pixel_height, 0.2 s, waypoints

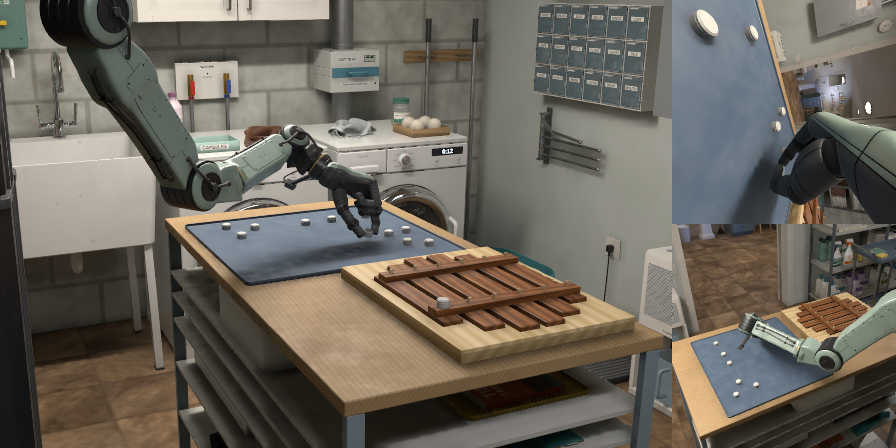R 71 528 1870, 31 77 -55, 89 -4 45, 7, tips 21 38 149, 21 74 150, 8 53 81, -13 49 72. Base. Camera 568, 0 27 96, 100 0 0

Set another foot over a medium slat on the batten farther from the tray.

R366230034490500494493t501504499i501496499m500500501r500500500 B500500500
